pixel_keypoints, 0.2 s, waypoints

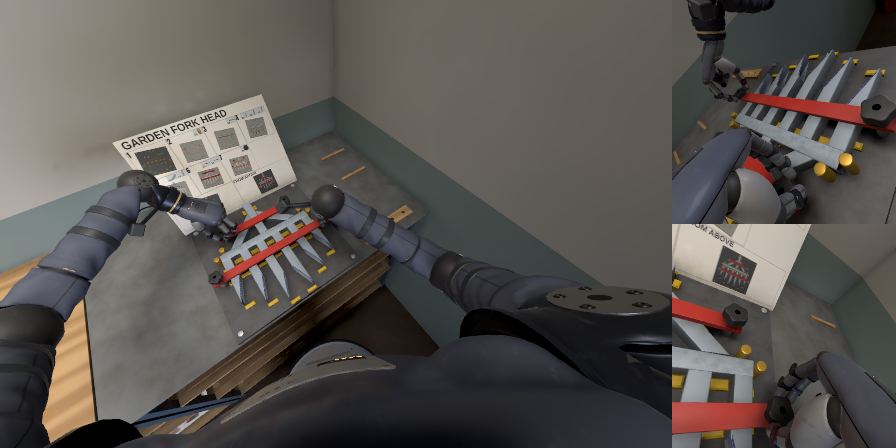R -45 -23 696, 0 56 83, -13 -82 55, 26, tips 14 26 124, 24 66 126, 6 67 125, -10 42 56, -22 41 51. L -336 32 659, 1 56 83, -100 5 -2, 12, tips 26 -35 122, 23 -59 124, 6 -66 125, -10 -42 56, -22 -41 51. Base. Head -14 56. Camera 1477, 0 -56 -83

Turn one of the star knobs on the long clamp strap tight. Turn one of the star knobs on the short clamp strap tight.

R482447501485493506484481495t505520494i498489496m500490496r500500500l501499501 L365474502382512503389511503t496481493i498509497m500514495r499499499l500499500 B500500500
